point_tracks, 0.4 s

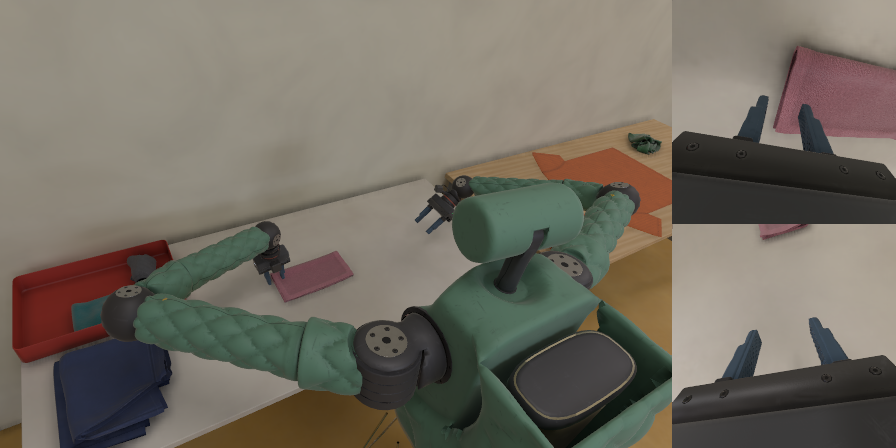R 338 4 1705, -71 70 12, -48 -60 64, 60. L -207 184 1509, 4 72 70, 87 -37 33, 39. Base. Camera 1990, 9 -76 -65
0: (445.6, 202.3, 1.690)
1: (429.1, 230.4, 1.679)
2: (416.5, 218.0, 1.731)
10: (269.5, 253.4, 1.426)
11: (282.3, 273.4, 1.519)
12: (266.6, 280.4, 1.500)
base: (0.000, 0.000, 0.000)

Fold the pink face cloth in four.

10: (274.0, 260.2, 1.453)
11: (286.3, 279.4, 1.546)
12: (271.0, 286.5, 1.526)
